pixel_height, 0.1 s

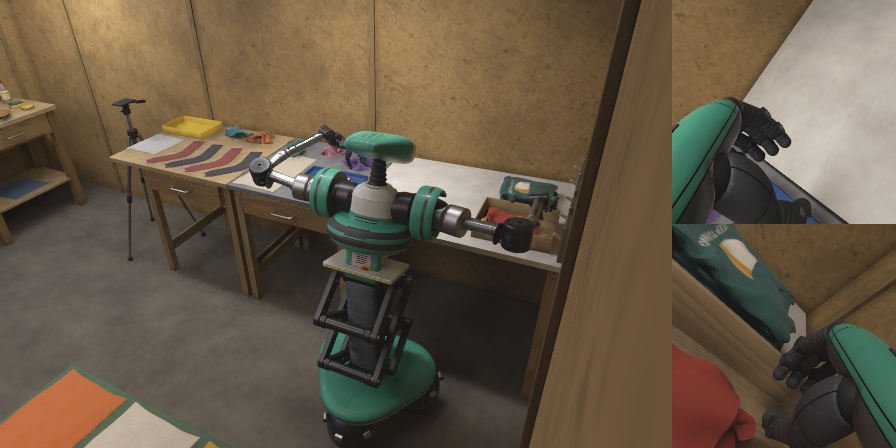R 797 1091 1755, 28 93 24, 42 -34 84, 30, tips 14 24 124, 21 69 125, 4 69 125, -13 69 121, -27 71 110. L 45 963 2054, 15 99 8, -88 17 -45, 51, tips 15 -14 125, 21 -80 125, 4 -80 125, -12 -81 121, -28 -83 109. Base. Camera 1164, -3 53 85, 100 5 0

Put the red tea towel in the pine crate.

R542213075496498499499t501501500i500500500m500499500r500500500l500500500 L356163201500500500501t500500500i500500500m500500500r500500500l500500500
